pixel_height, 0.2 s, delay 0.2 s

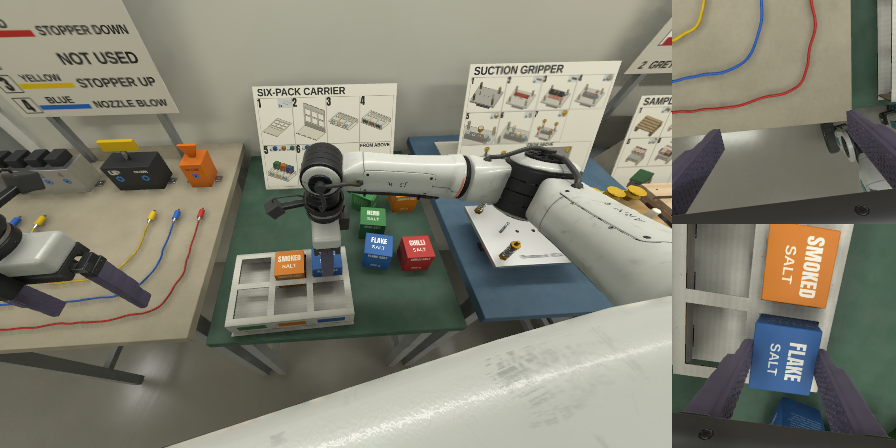R -22 497 289, 0 100 0, -10 0 100, 61. L -396 404 149, 0 100 0, 99 0 10, 128. Base. Head -15 52. Camera 576, 0 79 62, 100 0 0

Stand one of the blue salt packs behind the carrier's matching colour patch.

R325260067500500500490 L097302173 B500500500
